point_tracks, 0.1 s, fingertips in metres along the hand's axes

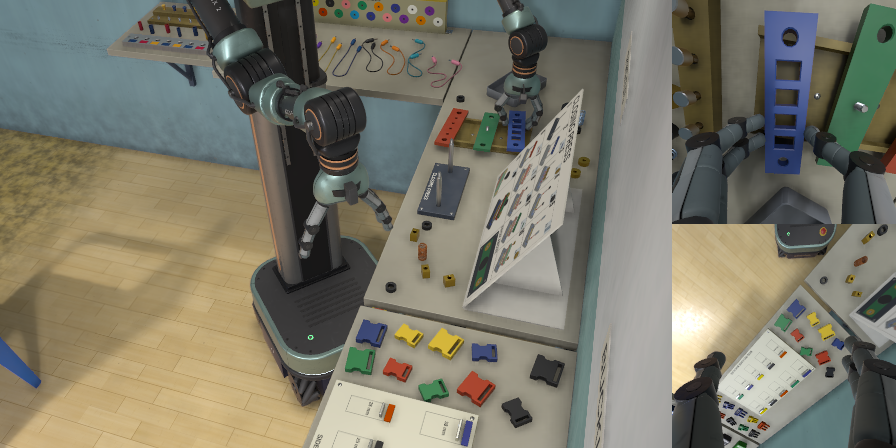R 16 17 1130, 7 73 68, 90 -34 27, 126, tips 0 -75 146, 12 74 147, -12 74 147. L 485 -274 1813, 8 73 68, -97 -10 21, 42, tips 0 31 145, 12 -29 147, -12 -28 147. Base. Camera 1102, -8 -73 -68
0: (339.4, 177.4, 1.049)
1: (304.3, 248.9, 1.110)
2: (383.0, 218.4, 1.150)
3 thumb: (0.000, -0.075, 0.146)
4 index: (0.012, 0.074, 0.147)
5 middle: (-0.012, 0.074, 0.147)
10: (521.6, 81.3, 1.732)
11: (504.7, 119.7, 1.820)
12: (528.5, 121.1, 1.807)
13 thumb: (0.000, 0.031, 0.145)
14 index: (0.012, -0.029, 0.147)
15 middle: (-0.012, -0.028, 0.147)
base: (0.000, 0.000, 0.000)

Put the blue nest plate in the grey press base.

0: (339.1, 177.3, 1.049)
1: (304.2, 248.8, 1.110)
2: (382.8, 218.3, 1.150)
10: (519.8, 75.7, 1.706)
11: (509.4, 115.3, 1.790)
12: (520.2, 116.0, 1.785)
13 thumb: (0.000, 0.006, 0.137)
14 index: (0.012, -0.010, 0.142)
15 middle: (-0.012, -0.012, 0.142)
